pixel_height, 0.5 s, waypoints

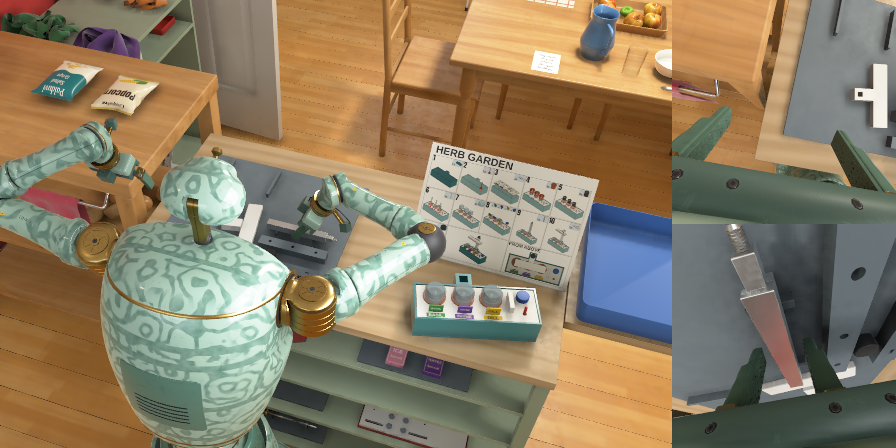R -75 1353 1301, -47 87 16, -31 1 -95, 42. L -499 1164 1286, 14 90 41, 95 -1 -31, 110. Base. Camera 1391, 1 72 70, 100 -2 0

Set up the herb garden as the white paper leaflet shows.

R298229033 L127178227
